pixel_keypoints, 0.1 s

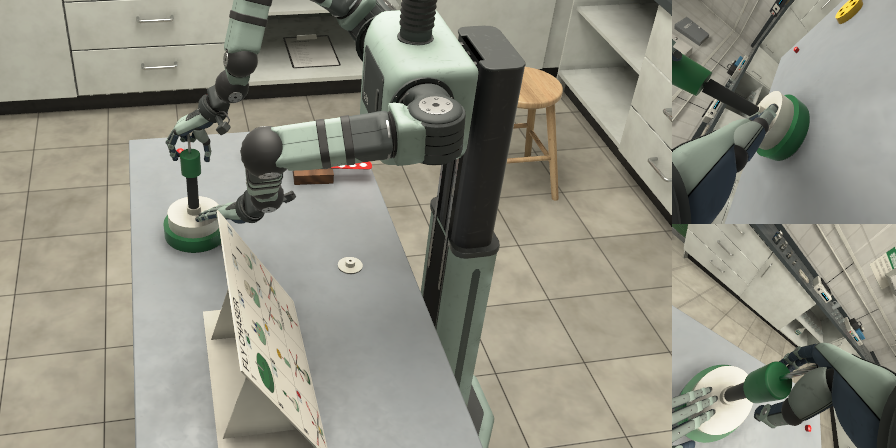R -318 -149 1933, -3 79 62, -99 -9 8, 56, tips 13 5 105, 20 73 105, 6 73 105, -8 34 55. L -231 27 1982, -10 76 64, 81 44 -40, 25, tips 47 -87 62, 23 -120 82, 3 -129 86, -15 -122 82. Base. Camera 1292, 4 -79 -61

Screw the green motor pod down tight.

R349327500372394506335401494t500500500i500500500m500500500r500500500 L398460504404528503394521501i500500500m498525519r500501500 B500500500
